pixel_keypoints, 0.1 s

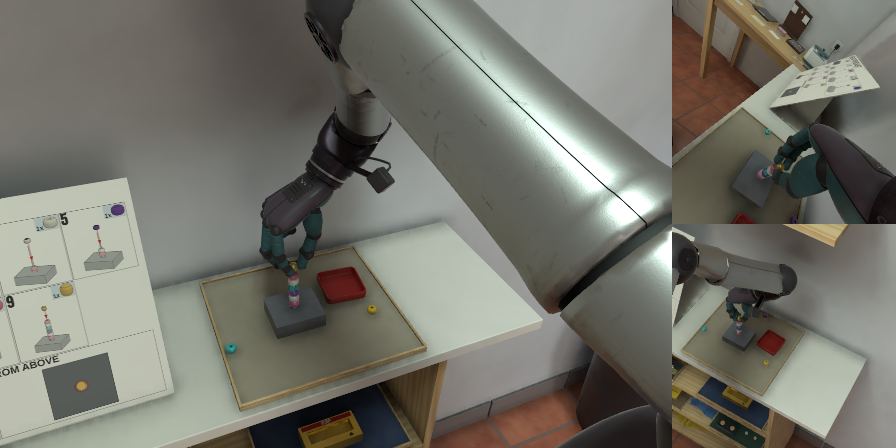R -63 58 804, -2 81 58, -89 24 -38, 5, tips 16 36 124, 24 56 125, 6 56 125, -10 43 56, -22 42 51. Camera 630, 2 -82 -57

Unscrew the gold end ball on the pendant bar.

R455454501462553501452562498t499500500i500500501m499500500r500499500l501499501
